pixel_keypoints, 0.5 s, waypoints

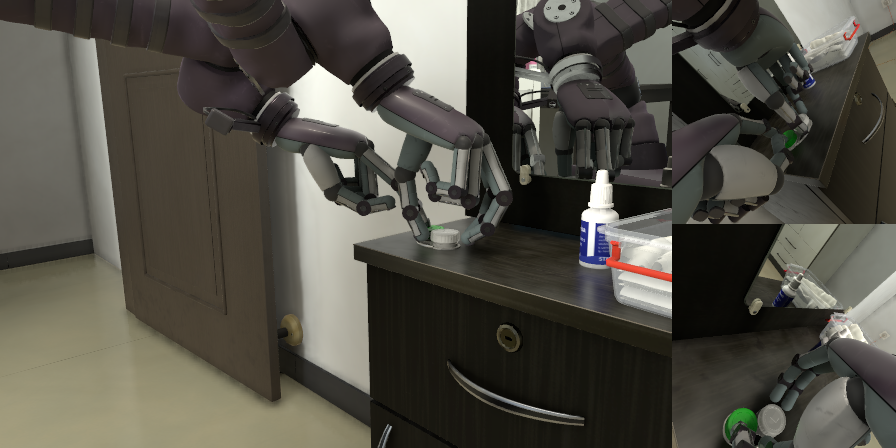R 114 5 641, 6 97 24, 95 2 -31, 34, tips 15 18 140, 24 67 141, 6 66 140, -9 32 70, -22 32 63. L 26 11 708, 30 94 15, -94 27 22, 0, tips 35 -89 105, 29 -118 140, 5 -31 67, -9 -29 61, -21 -31 56. Camera 789, -4 -98 -21

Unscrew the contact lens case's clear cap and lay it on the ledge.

R605335503592507497622508509t501509499i499492499m500494499r500500498l500500498 L493392504507545507524541507t500500500i497531506m500500501r500500500l500500500
